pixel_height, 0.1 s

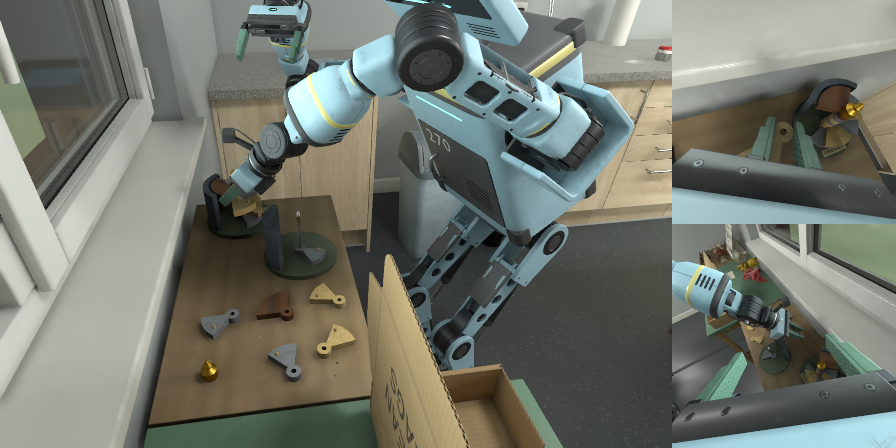R -153 231 996, -15 58 -80, -98 0 19, 110. L -230 483 820, -64 73 24, 36 0 93, 25. Base. Camera 639, 0 56 83, 100 0 0

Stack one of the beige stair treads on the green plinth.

R265055408 L232194156500495499475
